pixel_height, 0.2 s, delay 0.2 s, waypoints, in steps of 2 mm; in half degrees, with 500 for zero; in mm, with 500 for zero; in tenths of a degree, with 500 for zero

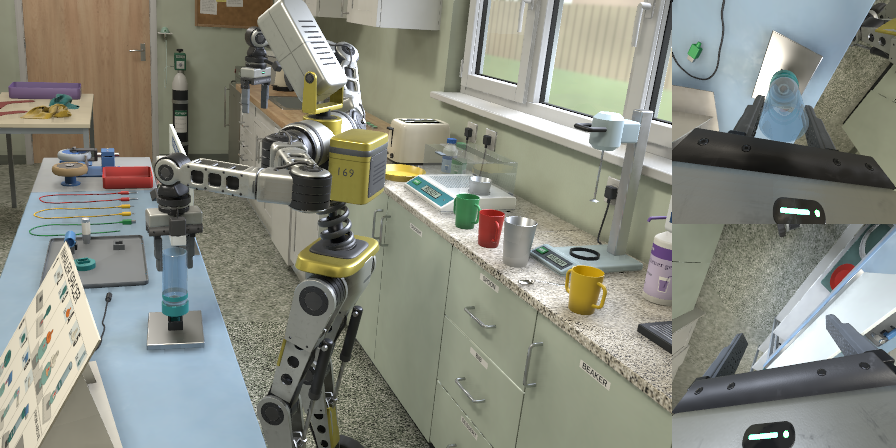R -229 345 2182, 0 100 0, -37 0 -93, 110. L -313 569 1412, 0 100 0, 92 0 40, 53. Base. Camera 1595, 2 31 95, 100 -6 0

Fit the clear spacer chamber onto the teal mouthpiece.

R254106625 L175263512500592499495 B500500500
